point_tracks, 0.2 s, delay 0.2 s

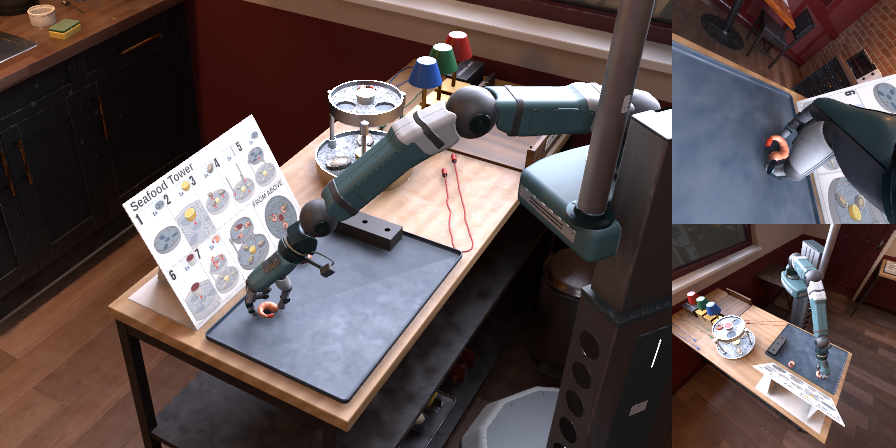R -143 174 1686, -3 74 67, -94 20 -27, 27, tips 15 17 124, 15 74 125, 6 43 72. Base. Camera 2016, -1 -80 -60
0: (265.1, 265.9, 1.606)
1: (277.3, 304.0, 1.692)
2: (255.7, 309.1, 1.680)
3: (0.015, 0.017, 0.124)
4: (0.015, 0.074, 0.125)
5: (0.006, 0.043, 0.072)
base: (0.000, 0.000, 0.000)

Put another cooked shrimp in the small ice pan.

0: (280.4, 278.4, 1.590)
1: (275.9, 302.1, 1.697)
2: (258.7, 312.0, 1.673)
3: (0.014, 0.018, 0.124)
4: (0.015, 0.073, 0.126)
